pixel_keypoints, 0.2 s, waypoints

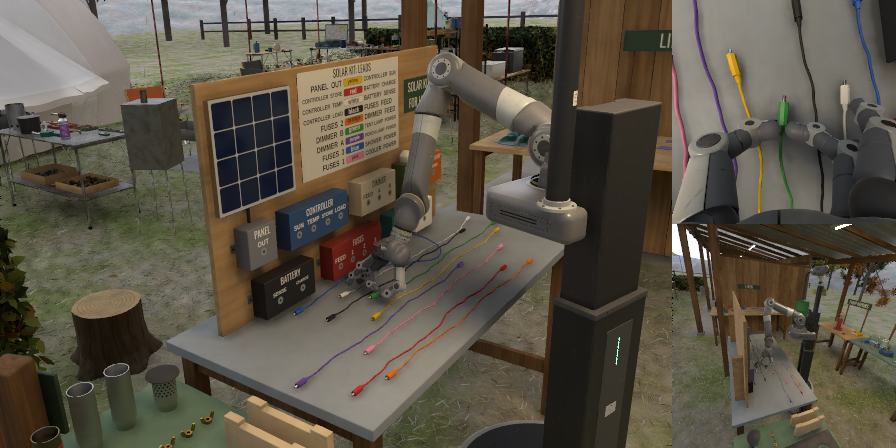R 126 206 1873, -35 93 12, -66 -33 68, 5, tips 0 -17 159, 30 95 176, 0 12 161, -30 109 170. Base. Camera 851, -4 -94 -33

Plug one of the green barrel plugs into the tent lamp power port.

R558528504546585506542582503t500515491i500500500m500478486r500500500 B500500500
